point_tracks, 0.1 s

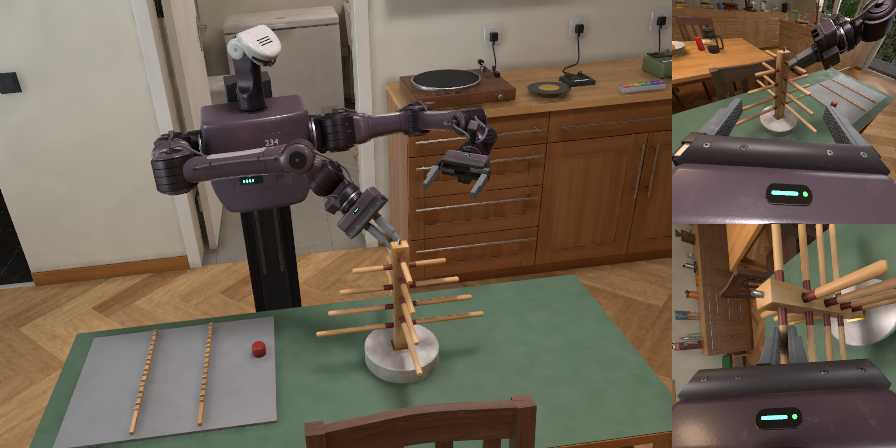R 128 40 1330, 72 68 -13, -61 72 33, 10. L 274 -86 1472, -50 63 -59, -84 -21 50, 110. Base. Camera 1732, -7 -87 -48
0: (353.5, 204.3, 1.345)
1: (398.4, 236.6, 1.325)
2: (389.3, 246.5, 1.335)
10: (468.0, 158.9, 1.543)
11: (424.4, 182.4, 1.504)
12: (475.1, 192.2, 1.440)
base: (0.000, 0.000, 0.000)

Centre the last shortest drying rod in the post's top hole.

0: (353.5, 203.5, 1.349)
1: (396.7, 237.4, 1.330)
2: (390.7, 244.0, 1.336)
10: (468.0, 158.8, 1.543)
11: (424.4, 182.3, 1.504)
12: (475.1, 192.1, 1.440)
